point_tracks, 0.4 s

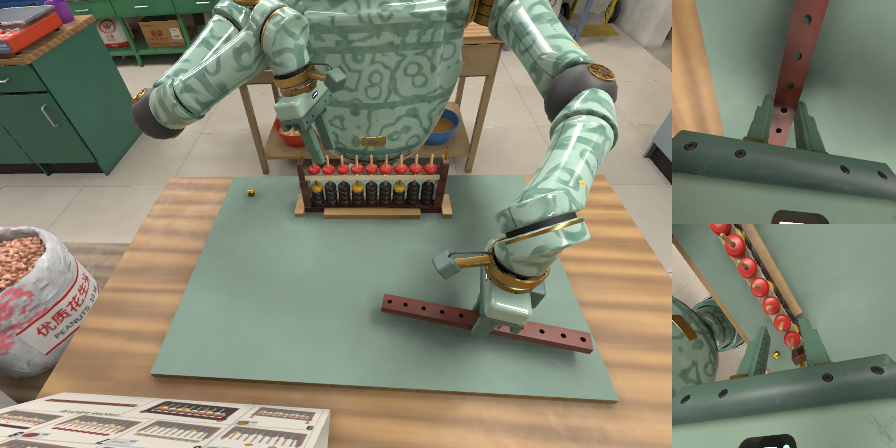R -24 -137 675, 30 72 62, -40 69 -61, 36. L 218 143 543, -1 68 74, 27 -71 65, 25. Base. Camera 563, -8 -68 -73
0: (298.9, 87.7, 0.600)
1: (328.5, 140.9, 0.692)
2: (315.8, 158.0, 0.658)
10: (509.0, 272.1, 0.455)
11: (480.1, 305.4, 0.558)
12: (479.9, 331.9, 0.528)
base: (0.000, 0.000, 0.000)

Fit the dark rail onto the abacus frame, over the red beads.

0: (243.3, 78.4, 0.577)
1: (280.6, 132.8, 0.674)
2: (269.4, 150.7, 0.637)
10: (466.2, 207.9, 0.476)
11: (444.7, 257.0, 0.571)
12: (444.5, 267.3, 0.558)
